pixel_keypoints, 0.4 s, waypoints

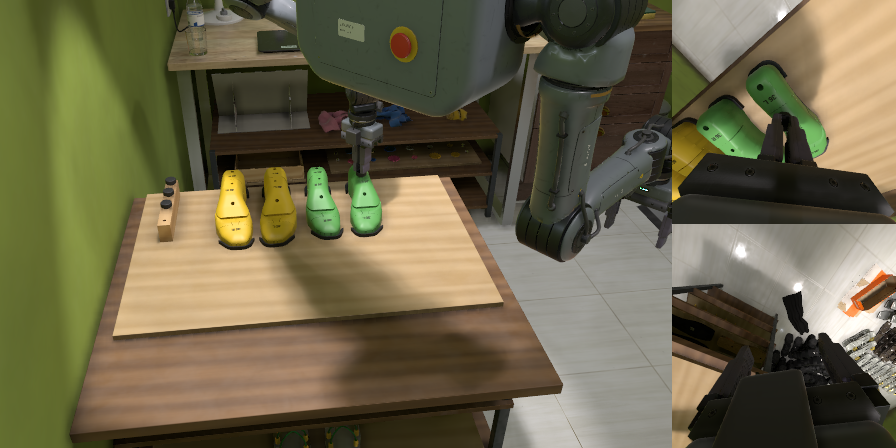R 607 13 1294, 1 83 55, 73 37 -57, 94. L 65 -146 1622, 1 83 55, 78 34 -53, 10. Base. Camera 892, -1 -83 -55

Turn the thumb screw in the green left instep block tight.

R812432500 L525356505525424502524416508 B500500500
